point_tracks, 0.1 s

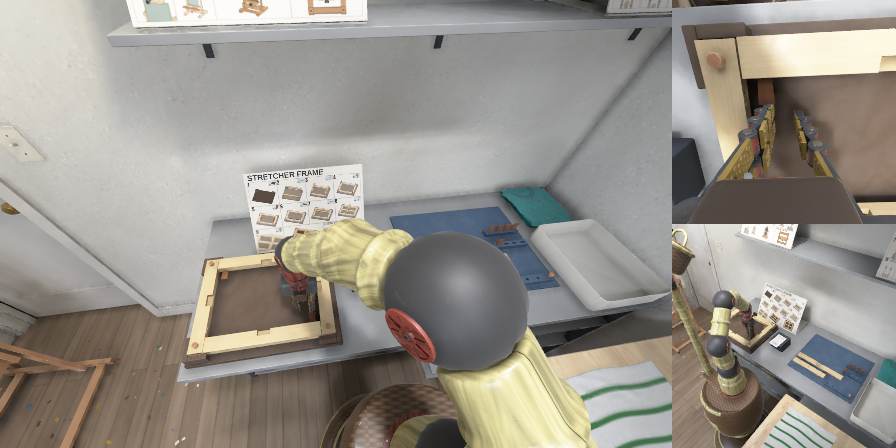R -97 251 793, 0 66 75, -99 11 -10, 26. Base. Camera 1615, 0 -66 -75
0: (299.4, 285.7, 0.703)
1: (310.9, 303.4, 0.795)
2: (296.1, 305.5, 0.791)
base: (0.000, 0.000, 0.000)

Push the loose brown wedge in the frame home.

0: (301.2, 286.6, 0.703)
1: (312.5, 304.4, 0.794)
2: (297.6, 306.4, 0.790)
